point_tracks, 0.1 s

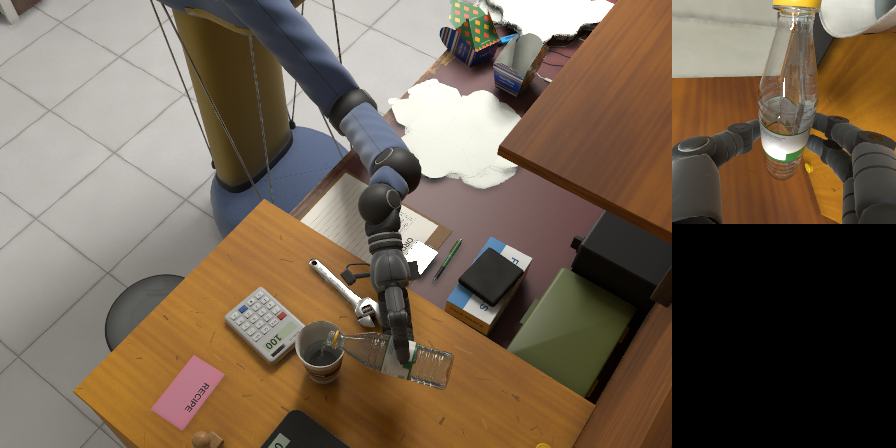R 112 218 1206, 13 96 -25, 8 24 97, 52, tips 0 -37 176, 15 38 178, -15 38 178. Camera 1267, -3 -56 -82
0: (390.5, 282.5, 1.236)
1: (401.3, 350.5, 1.171)
2: (400.7, 353.4, 1.241)
3: (0.000, -0.037, 0.176)
4: (0.015, 0.038, 0.178)
5: (-0.015, 0.038, 0.178)

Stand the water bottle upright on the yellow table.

0: (390.4, 282.2, 1.236)
1: (400.0, 351.3, 1.182)
2: (396.6, 352.9, 1.238)
3: (0.000, -0.025, 0.173)
4: (0.015, 0.027, 0.176)
5: (-0.015, 0.027, 0.176)
